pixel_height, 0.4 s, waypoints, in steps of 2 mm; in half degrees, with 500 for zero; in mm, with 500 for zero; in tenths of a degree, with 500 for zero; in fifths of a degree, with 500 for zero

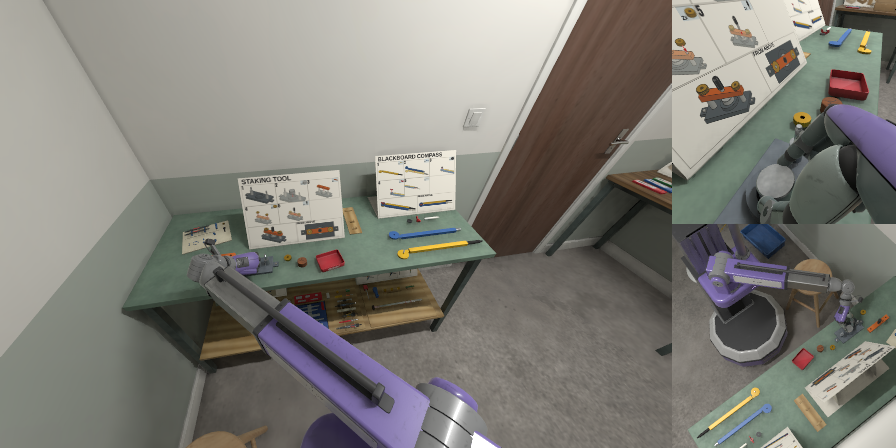R -324 699 585, -17 82 55, 95 -1 31, 14, tips 16 21 122, 16 68 123, 7 33 70, -8 29 64, -17 30 57. Base. Head -10 41. Camera 1544, 0 66 76, 100 0 0

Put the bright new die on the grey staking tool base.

R251260421505500502486t503520494i503479495m500500500r500500498l501501501 B500500500
